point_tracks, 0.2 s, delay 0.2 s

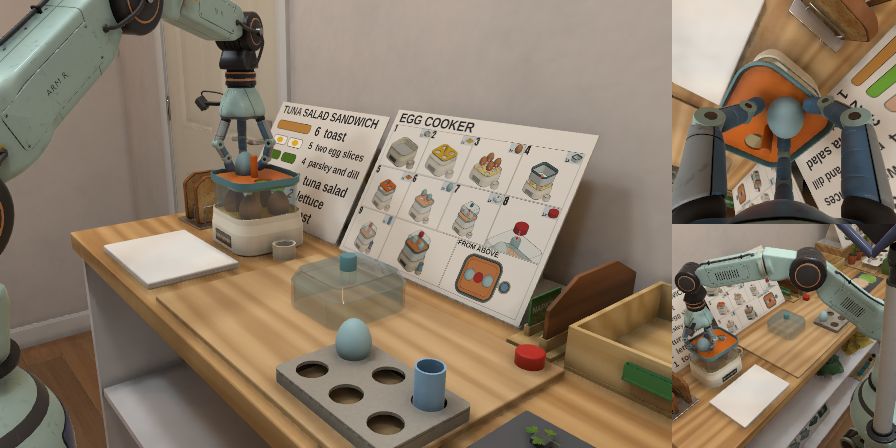R -185 -125 1198, 0 95 30, 74 -20 64, 50, tips 0 -33 147, 29 17 146, -29 16 147. Base. Camera 395, 0 -96 -30
0: (240.9, 100.9, 1.162)
1: (228.8, 163.5, 1.176)
2: (258.0, 158.9, 1.220)
3: (0.000, -0.033, 0.147)
4: (0.029, 0.017, 0.146)
5: (-0.029, 0.016, 0.147)
base: (0.000, 0.000, 0.000)

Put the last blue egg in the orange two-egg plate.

0: (242.5, 79.6, 1.130)
1: (229.5, 144.3, 1.143)
2: (260.6, 140.2, 1.189)
3: (0.000, -0.034, 0.147)
4: (0.029, 0.016, 0.146)
5: (-0.029, 0.017, 0.147)
